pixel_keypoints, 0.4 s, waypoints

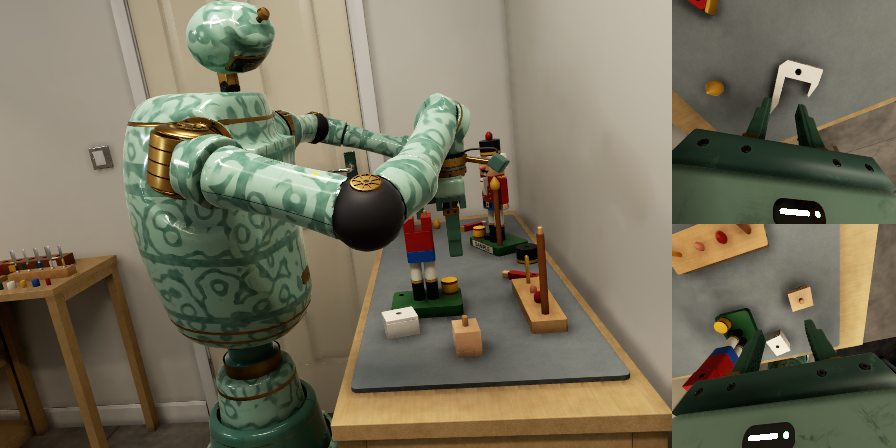R 205 33 874, 16 96 23, -18 26 -95, 56. L 246 -20 1573, 15 96 22, -76 25 -60, 34. Base. Camera 1255, -15 -96 -23

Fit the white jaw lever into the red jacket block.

R610426499 L573437509573497509584490509 B500500500
